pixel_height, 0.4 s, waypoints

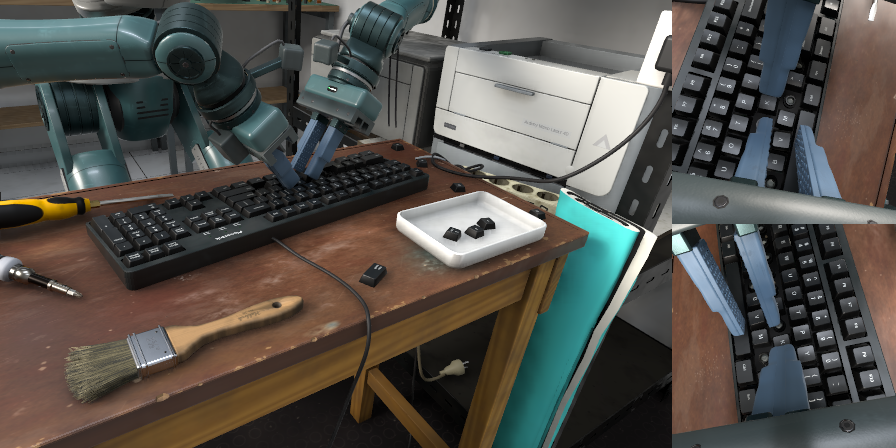R -46 254 575, 45 81 37, 65 -1 -76, 0. L -23 256 621, -41 83 -39, -68 1 74, 22. Base. Camera 289, 3 49 87, 100 -7 0

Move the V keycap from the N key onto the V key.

R286187019500500502500 L306167031501499499497
